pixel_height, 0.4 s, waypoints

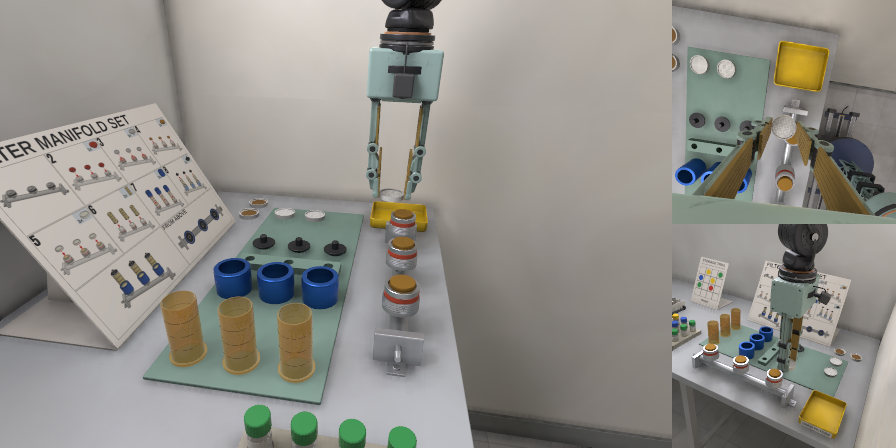R 114 250 713, -1 100 2, 99 2 -14, 47. Camera 389, 1 43 90, 100 -2 0

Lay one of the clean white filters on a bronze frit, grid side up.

R404193132498500498498
